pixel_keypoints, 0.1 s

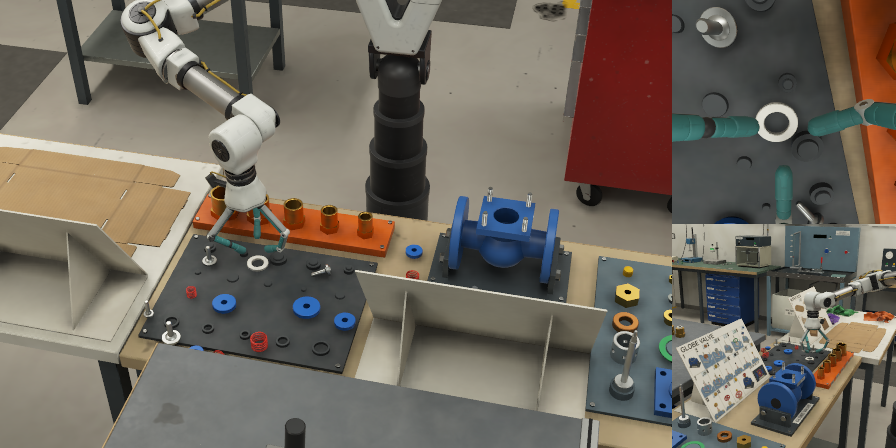R -162 62 2130, 11 75 65, 87 -38 30, 45, tips 0 -29 169, 25 14 168, -25 14 168. Base. Camera 1445, -2 -76 -65

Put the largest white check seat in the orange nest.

R417483499406556497436541499t500498502i502501502m498501502 B500500500
